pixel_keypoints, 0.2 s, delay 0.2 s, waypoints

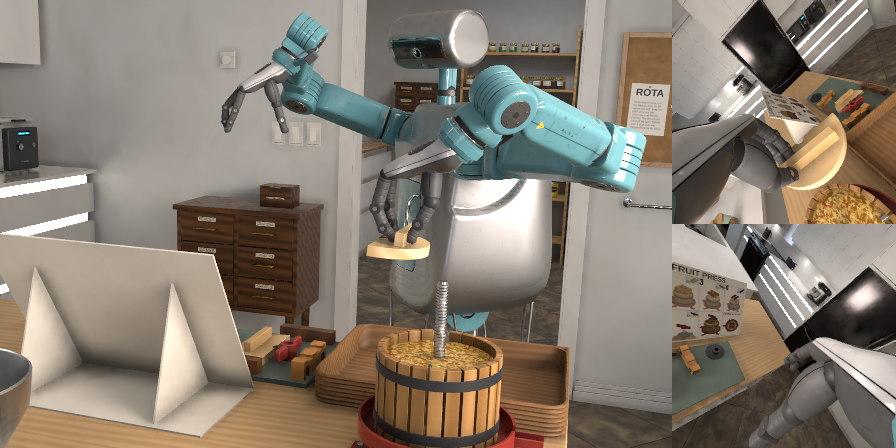R -167 -203 1581, -3 98 17, -99 -1 -14, 96, tips 15 -12 123, 21 106 124, 4 106 125. L 92 11 1036, -13 97 21, 95 18 -27, 8, tips 14 -34 124, 24 -58 125, 6 -58 125. Base. Camera 506, 3 -98 -18

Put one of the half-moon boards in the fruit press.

R421267500447354500392353500 L642395427634535430619532429t503479492i498510496m499511495 B500501500
